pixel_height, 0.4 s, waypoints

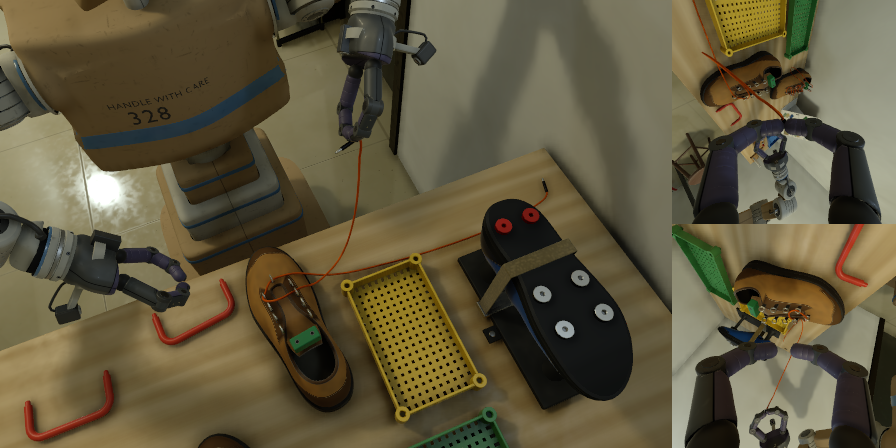R -232 598 239, 72 69 3, -45 44 78, 13, tips 0 -15 130, 0 14 131. L -7 485 379, -19 59 -78, 34 -70 -62, 0, tips 0 8 130, 0 -8 131. Base. Camera 794, -5 88 48, 100 5 0

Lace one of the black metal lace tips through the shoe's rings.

R208278187500500500501t500500500i500499500 L345187215526491503500t500487491i500518487 B500500500
